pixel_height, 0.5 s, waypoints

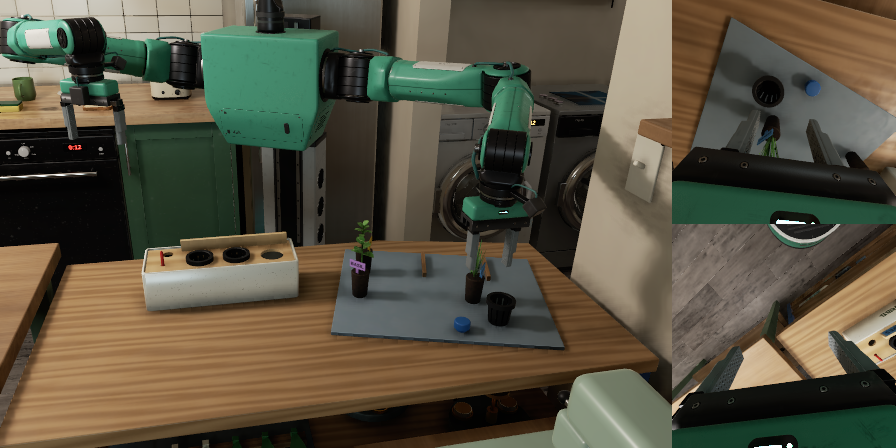R -513 373 1267, 0 100 0, 96 0 -27, 110. L 287 508 970, -1 100 0, -97 -1 -23, 60. Base. Camera 643, 1 41 91, 100 -2 0

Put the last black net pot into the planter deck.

R096135271 L503285087499495500500 B500500500
